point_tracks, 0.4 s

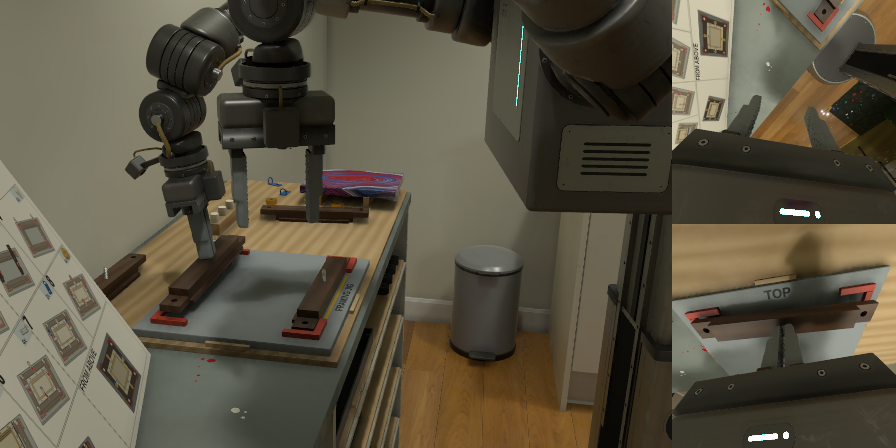R -194 37 1116, 16 93 34, 10 -36 93, 4. L -60 -13 773, -1 95 32, 97 -7 21, 62. Base. Camera 472, 1 -95 -32
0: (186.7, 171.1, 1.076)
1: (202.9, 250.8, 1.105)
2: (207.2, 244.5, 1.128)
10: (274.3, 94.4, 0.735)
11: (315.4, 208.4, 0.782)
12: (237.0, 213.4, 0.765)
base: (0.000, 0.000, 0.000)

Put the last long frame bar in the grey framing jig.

0: (184.9, 177.5, 1.076)
1: (202.3, 256.5, 1.106)
2: (205.6, 251.2, 1.125)
10: (274.4, 94.4, 0.735)
11: (315.5, 208.4, 0.782)
12: (237.1, 213.4, 0.765)
